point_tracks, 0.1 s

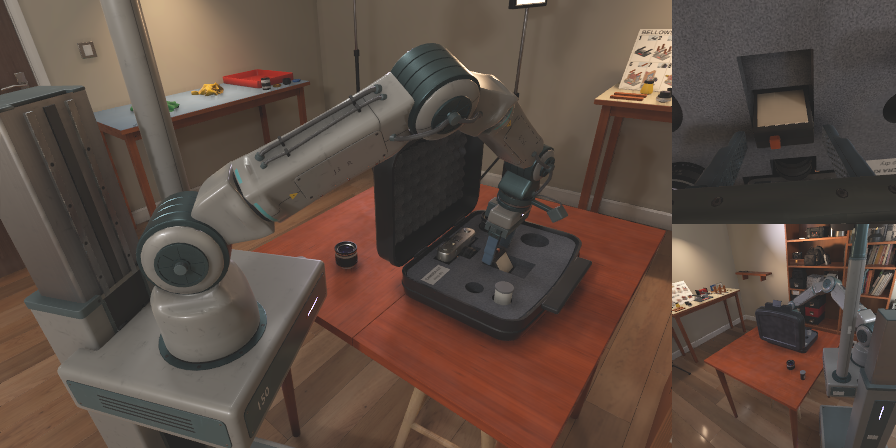R 358 57 920, -5 81 58, -69 39 -61, 74. Base. Camera 1342, -7 -87 -49
0: (512.1, 203.5, 0.850)
1: (505.4, 240.0, 0.948)
2: (486.0, 258.3, 0.891)
base: (0.000, 0.000, 0.000)

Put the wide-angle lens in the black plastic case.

0: (506.5, 193.9, 0.825)
1: (502.6, 231.1, 0.927)
2: (476.1, 250.4, 0.868)
